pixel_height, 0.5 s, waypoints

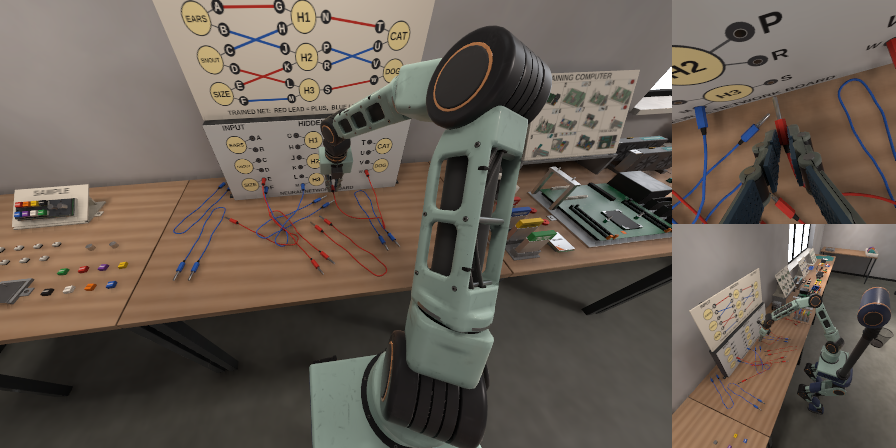R -11 503 648, -6 93 37, 99 1 13, 12. Base. Head -7 47. Camera 592, 0 73 68, 100 0 0

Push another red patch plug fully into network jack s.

R331182090501500500488 E500500
